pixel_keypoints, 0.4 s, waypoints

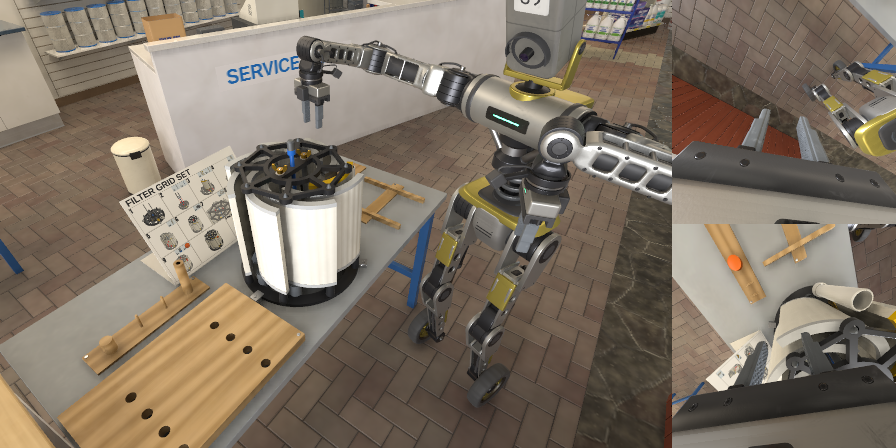R -71 -317 1186, -1 78 63, 67 47 -58, 48. L 361 27 745, 1 77 63, 29 -61 74, 39. Base. Camera 887, 0 -77 -63

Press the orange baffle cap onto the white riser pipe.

R488315635476359622488373619 L704442500682505500685534500 B500500500
